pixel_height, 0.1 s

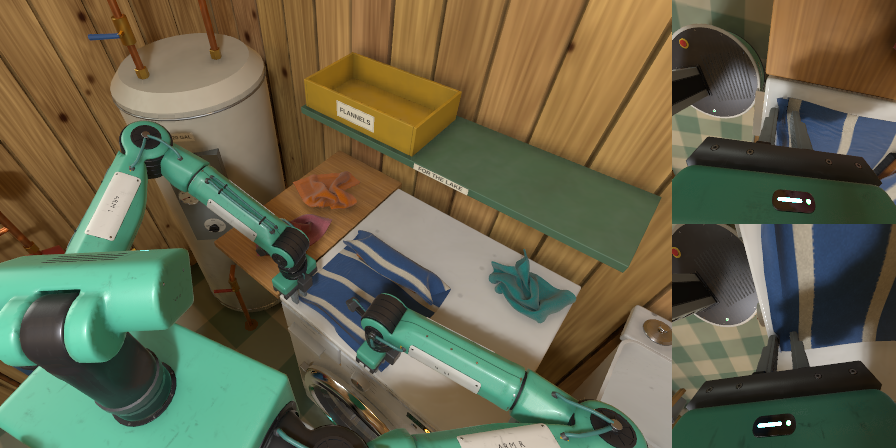R 70 886 350, -1 100 -2, 65 3 76, 19. L -124 886 532, 0 100 0, 65 0 76, 19. Base. Camera 899, -2 75 66, 100 3 0

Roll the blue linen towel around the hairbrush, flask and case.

R377361012499500501496 L299294010500500500495 B500500500
